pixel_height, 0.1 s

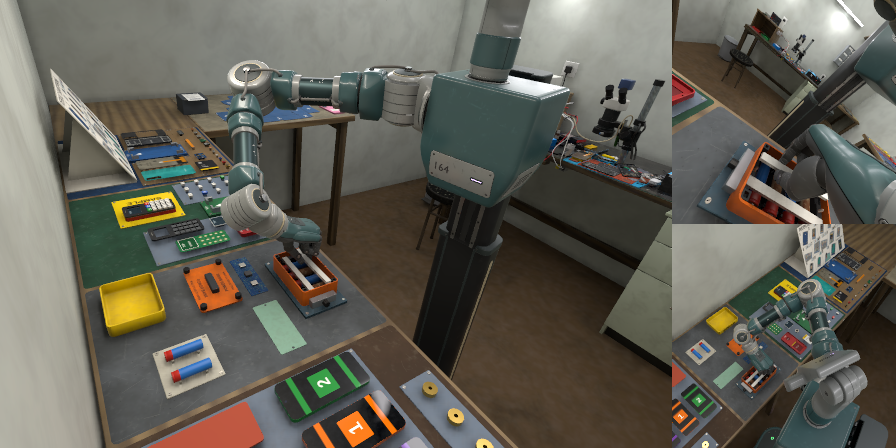R -28 542 731, 15 98 10, 82 -18 54, 0, tips 15 40 123, 16 59 126, 7 45 63, -10 43 56, -22 42 51. Base. Camera 591, 4 52 85, 100 -8 0

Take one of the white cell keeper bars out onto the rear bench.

R303253062t503523490i506469485m500500499r500501500l501499501 B500500500
